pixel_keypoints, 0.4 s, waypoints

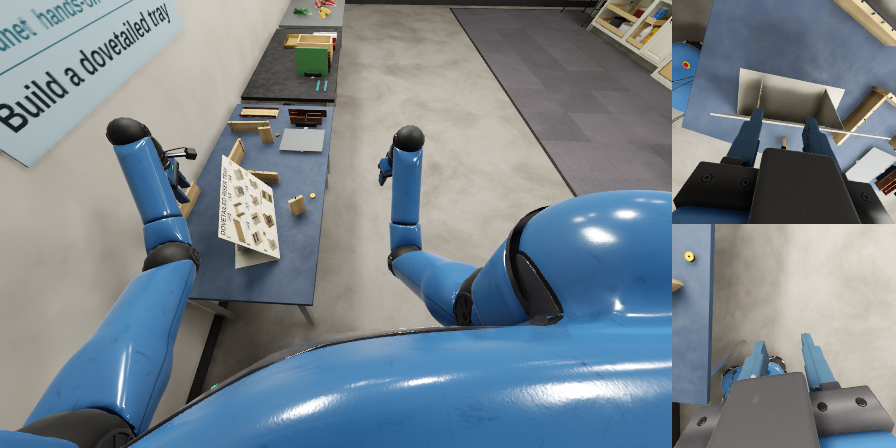R 187 -159 798, -1 26 97, 97 -25 8, 42. L -484 -102 713, -4 46 89, -27 -86 44, 50. Base. Camera 921, 0 -54 -84

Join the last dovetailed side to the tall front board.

R559406500542435500558429500 L323412502348438501348464501 B541609446
